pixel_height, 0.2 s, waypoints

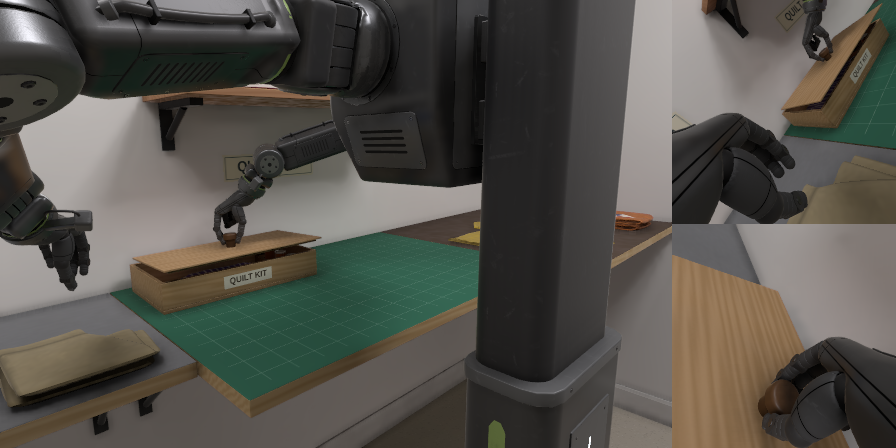R -247 228 1028, 2 100 -4, -99 3 13, 17, tips 12 24 104, 20 55 106, 5 52 105, -9 36 47, -18 35 42. L -374 186 621, -6 96 29, 17 30 -94, 22, tips 13 -22 104, 18 -56 105, 3 -57 105, -10 -57 102, -24 -59 92. Base. Camera 336, 0 19 98, 100 2 0

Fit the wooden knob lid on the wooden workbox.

R228238109500499501486t501516495i499490497m500493497r500500500l500500500 L075274151500500500501t500501500m500500500r500501500l500500500 B500500500
